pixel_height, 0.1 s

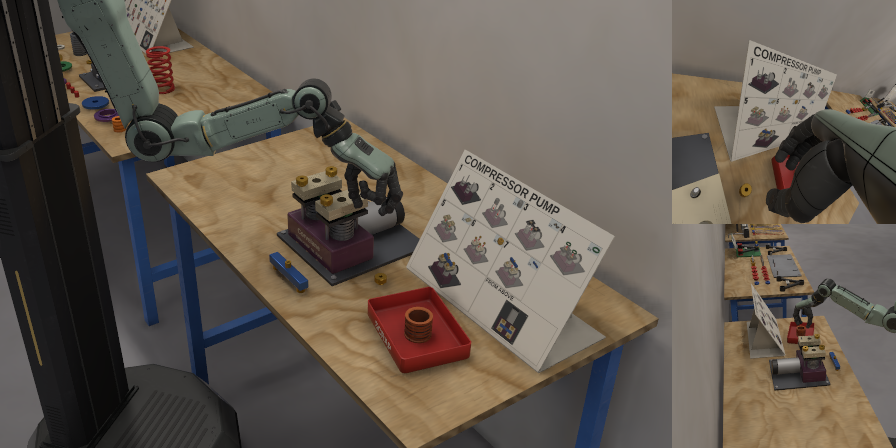R 70 901 1497, -1 100 0, 94 0 -34, 38, tips 19 27 148, 31 84 149, 8 85 149, -13 49 80. Base. Camera 1103, 0 54 84, 100 1 0

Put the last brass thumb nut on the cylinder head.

R376211183500482499501t500500500i500500500r500500500 B500500500
